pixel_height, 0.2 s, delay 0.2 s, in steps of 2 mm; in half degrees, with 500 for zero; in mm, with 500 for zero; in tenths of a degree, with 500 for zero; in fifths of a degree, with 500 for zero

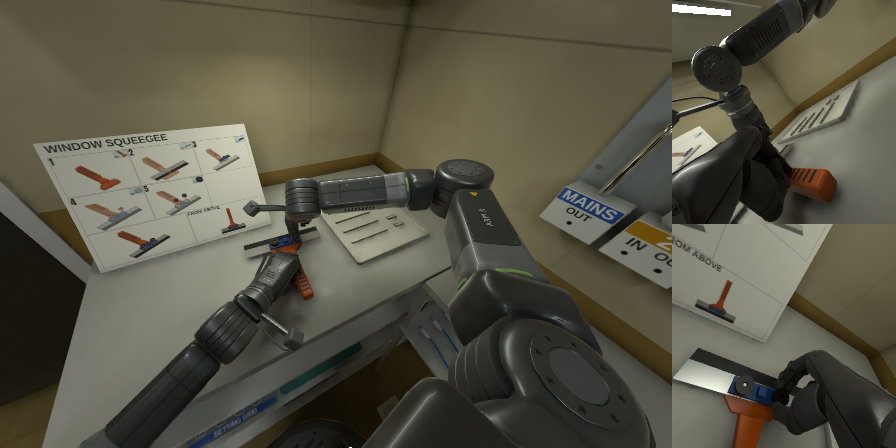R -84 463 458, 0 100 -1, -23 1 97, 17, tips 15 31 124, 24 62 125, 6 64 125, -10 40 62, -21 39 55. L -59 470 334, 21 79 57, -28 61 -74, 0, tips 21 -44 80, 17 -51 125, 6 -44 74, -10 -40 66, -22 -39 60. Base. Head -39 36. Camera 1301, 5 67 74, 100 -8 0

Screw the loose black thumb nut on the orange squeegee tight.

R293233419501585499484t502518493i498491497m499490496r500500498l500500498 L296273411498500501500t501501500i500502499m500500501r500500500l500500500 B500500500
